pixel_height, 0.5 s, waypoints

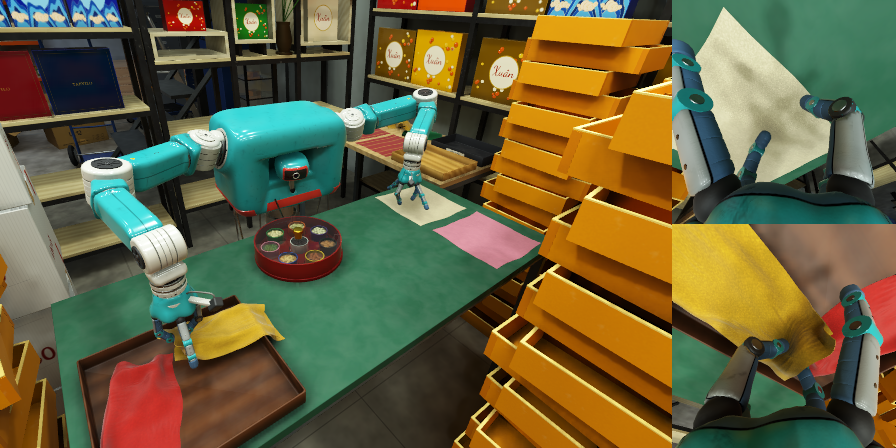R -285 577 497, 0 100 0, -84 1 -55, 0, tips 0 -2 120, 76 0 121, 0 10 120, -76 0 122. L 281 602 1172, 0 100 1, -81 0 -58, 50, tips 0 32 123, 96 0 108, 0 -32 123, -93 0 111. Base. Camera 648, 2 52 85, 100 -4 0

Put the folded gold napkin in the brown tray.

R156353054500495500500t500520483i501500500m500471476r500500500 L406199047t500500500i499500500m500500500r497500497 B500500500
